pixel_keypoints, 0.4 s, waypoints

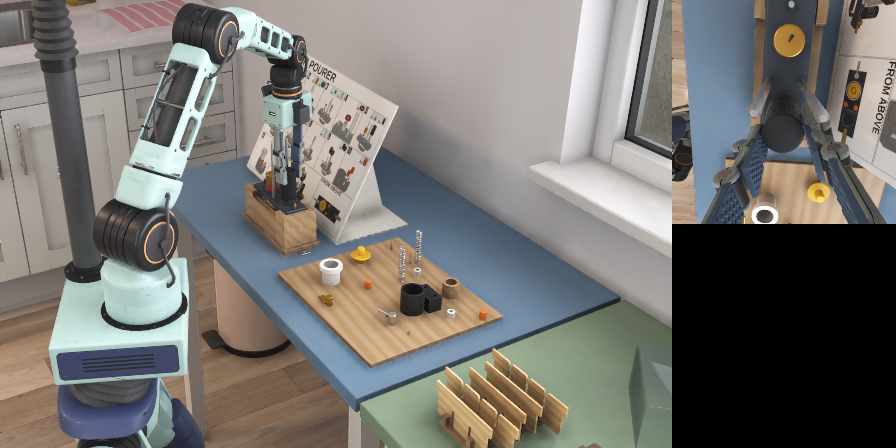R -105 -118 1969, 0 87 49, 64 -37 67, 36. Base. Camera 1001, 1 -88 -48

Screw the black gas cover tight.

R450347499440421508462421490
